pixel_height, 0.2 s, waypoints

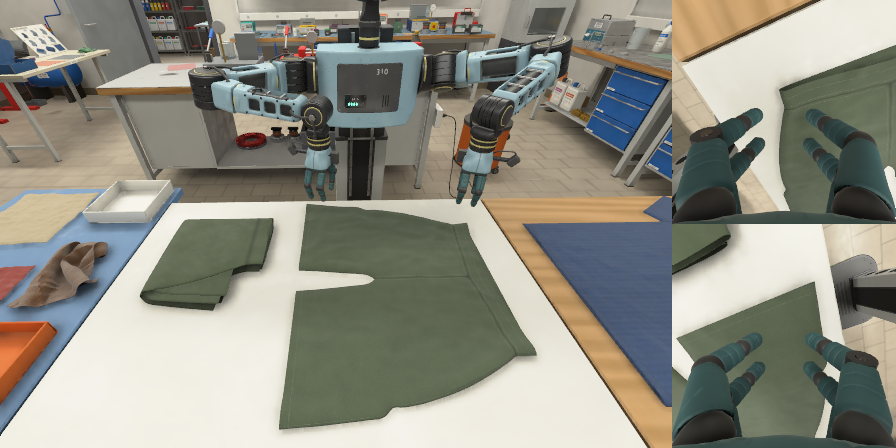R -49 463 737, 0 100 0, 35 0 94, 44, tips 19 -30 131, 19 30 131, -19 30 131, -19 -30 131. L 350 452 689, 0 100 0, -35 0 -94, 44, tips 19 30 131, 19 -30 131, -19 -30 131, -19 30 131. Base. Camera 571, -1 62 78, 100 1 0

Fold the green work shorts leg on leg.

R319190089500481500499t500500500i500500500m500500500r500500500 L463201095499481500500t500500500i500500500m500500500r500500500 B500500500
